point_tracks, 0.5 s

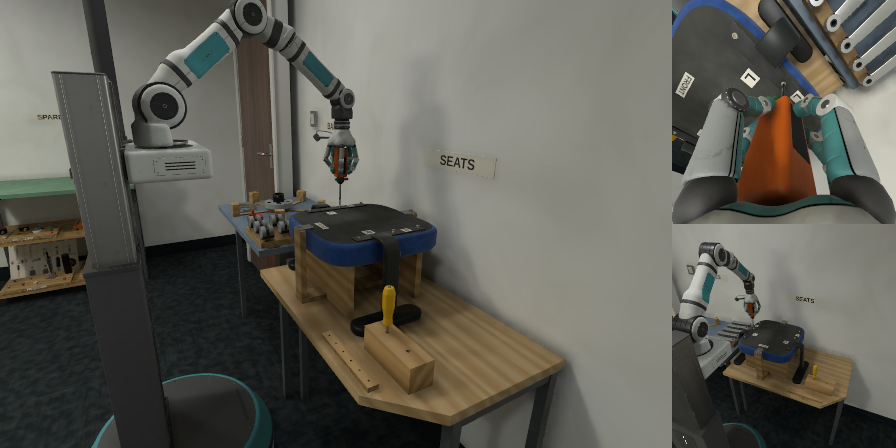R 19 -201 1371, -1 96 27, 95 -8 31, 39, tips 0 -29 145, 24 -4 144, 7 23 144, -24 19 145, -27 -12 146. Base. Camera 608, 1 -96 -30
0: (340.7, 136.4, 1.338)
1: (332.7, 169.6, 1.362)
2: (347.6, 169.1, 1.380)
3: (0.000, -0.029, 0.145)
4: (0.024, -0.004, 0.144)
5: (0.007, 0.023, 0.144)
6: (-0.024, 0.019, 0.145)
7: (-0.027, -0.012, 0.146)
base: (0.000, 0.000, 0.000)

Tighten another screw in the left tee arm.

0: (340.3, 138.5, 1.339)
1: (334.2, 171.5, 1.365)
2: (345.3, 171.2, 1.379)
3: (0.000, 0.001, 0.128)
4: (-0.011, 0.007, 0.118)
5: (-0.011, -0.011, 0.116)
6: (0.005, -0.011, 0.116)
7: (0.014, 0.001, 0.116)
